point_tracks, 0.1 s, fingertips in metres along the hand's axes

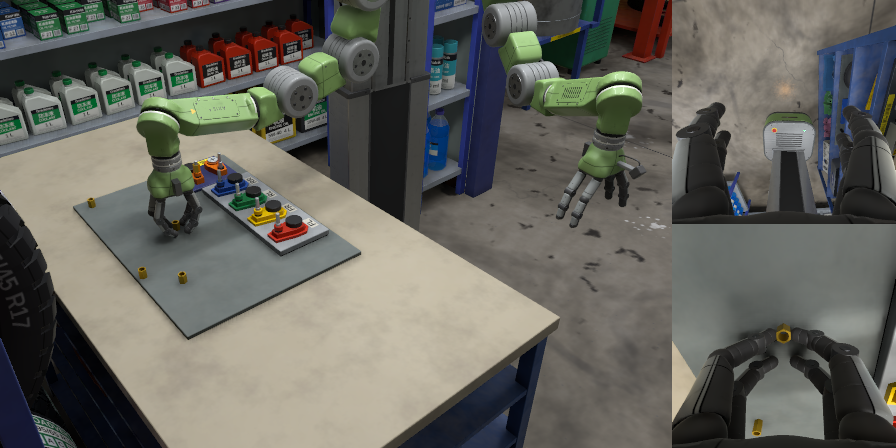R -346 4 1439, 1 83 55, 86 -29 42, 14, tips 18 -15 147, 18 15 147, -18 14 147, -18 -15 147. L 544 -35 1390, 1 83 56, -86 30 -42, 126, tips 18 74 147, 18 -74 147, -18 -74 147, -18 74 147. Base. Camera 826, -1 -83 -55
0: (168.9, 177.2, 1.373)
1: (169.7, 227.3, 1.431)
2: (184.7, 222.7, 1.446)
3 thumb: (0.018, -0.015, 0.147)
4 index: (0.018, 0.015, 0.147)
5 middle: (-0.018, 0.014, 0.147)
6 ring: (-0.018, -0.015, 0.147)
10: (603.3, 156.3, 1.323)
11: (566.9, 216.5, 1.359)
12: (614.6, 196.9, 1.421)
13 thumb: (0.018, 0.074, 0.147)
14 index: (0.018, -0.074, 0.147)
15 middle: (-0.018, -0.074, 0.147)
16 ring: (-0.018, 0.074, 0.147)
base: (0.000, 0.000, 0.000)

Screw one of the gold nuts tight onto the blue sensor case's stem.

0: (168.9, 177.2, 1.373)
1: (172.8, 226.3, 1.434)
2: (181.6, 223.6, 1.443)
3 thumb: (0.018, -0.009, 0.145)
4 index: (0.018, 0.006, 0.143)
5 middle: (-0.018, 0.005, 0.143)
6 ring: (-0.018, -0.006, 0.143)
10: (603.4, 156.3, 1.323)
11: (566.9, 216.6, 1.359)
12: (614.6, 196.9, 1.421)
